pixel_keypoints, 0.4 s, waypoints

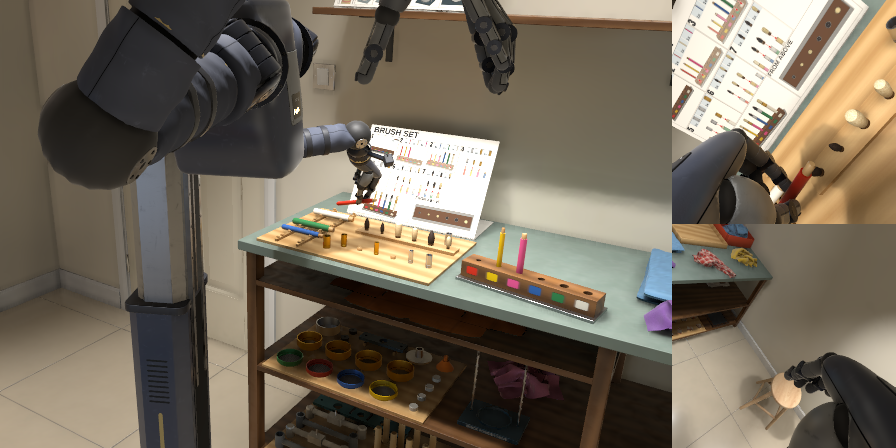R 85 -137 586, -3 94 33, 100 6 -7, 96, tips 15 -12 123, 21 106 124, 4 106 125, -13 107 122, -28 104 102. L 71 -68 1784, -29 87 41, -60 17 -78, 0, tips 15 -37 124, 16 -59 126, 7 -44 69, -10 -40 61, -21 -39 56. Base. Camera 643, 3 -94 -33

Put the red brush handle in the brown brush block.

R603102500 L561390473555458455560457454t501495498i500506498m500500500r500500500l500500500 B500500500
